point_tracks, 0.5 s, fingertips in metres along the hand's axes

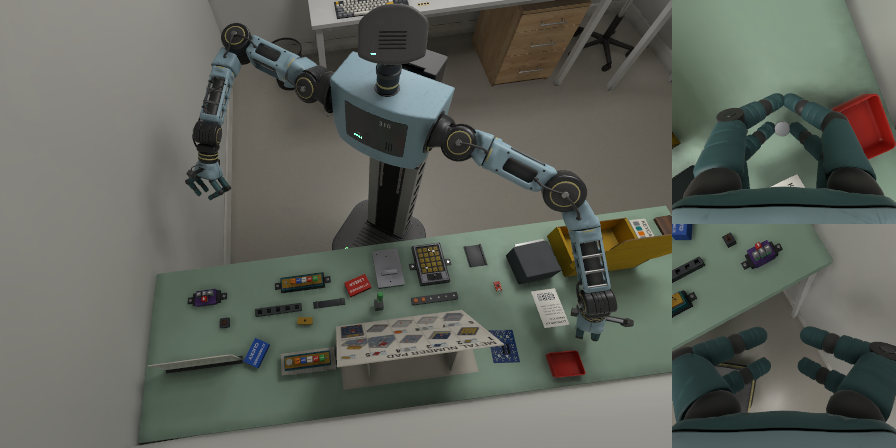R -425 -87 1212, -17 85 50, -92 -32 21, 28, tips 19 -22 109, 19 22 109, -19 22 109, -19 -22 109. L 762 316 1106, 39 53 75, -38 84 -40, 0, tips 19 6 130, 19 -7 130, -19 -17 131, -19 14 131. Base. Camera 2055, -6 -45 -89
0: (207.2, 163.4, 1.152)
1: (213.6, 199.0, 1.207)
2: (201.3, 194.7, 1.218)
3 thumb: (0.019, -0.022, 0.109)
4 index: (0.019, 0.022, 0.109)
5 middle: (-0.019, 0.022, 0.109)
6 ring: (-0.019, -0.022, 0.109)
10: (591.2, 313.4, 1.016)
11: (585.6, 330.3, 1.102)
12: (586.3, 324.1, 1.110)
13 thumb: (0.019, 0.006, 0.130)
14 index: (0.019, -0.007, 0.130)
15 middle: (-0.019, -0.017, 0.131)
16 ring: (-0.019, 0.014, 0.131)
base: (0.000, 0.000, 0.000)

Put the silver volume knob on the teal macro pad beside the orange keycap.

0: (207.2, 163.3, 1.152)
1: (213.6, 198.9, 1.207)
2: (201.3, 194.6, 1.218)
4 index: (0.019, 0.023, 0.109)
10: (577.3, 294.9, 0.957)
11: (573.4, 314.4, 1.042)
12: (573.9, 307.9, 1.050)
13 thumb: (0.019, 0.004, 0.129)
14 index: (0.019, -0.004, 0.129)
15 middle: (-0.019, -0.012, 0.129)
16 ring: (-0.019, 0.009, 0.129)
